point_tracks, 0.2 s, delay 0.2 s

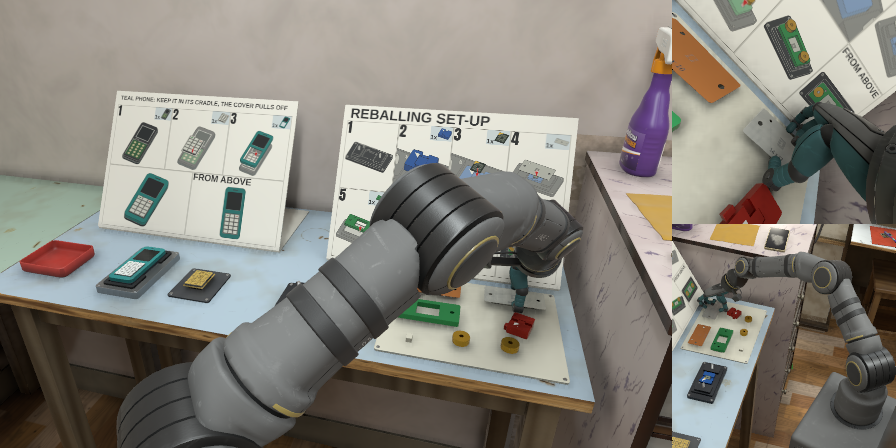R 297 126 843, 1 89 46, 26 -44 86, 26, tips 13 13 91, 13 66 91, 6 37 62. Base. Camera 504, -1 -89 -46
0: (525.1, 235.7, 0.788)
1: (513.9, 306.9, 0.823)
2: (512.8, 291.0, 0.863)
3: (0.013, 0.013, 0.091)
4: (0.013, 0.066, 0.091)
5: (0.006, 0.037, 0.062)
base: (0.000, 0.000, 0.000)

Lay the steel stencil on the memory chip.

0: (523.6, 230.4, 0.784)
1: (512.3, 301.4, 0.821)
2: (511.4, 287.2, 0.857)
3: (0.013, 0.015, 0.090)
4: (0.013, 0.063, 0.091)
5: (0.006, 0.037, 0.057)
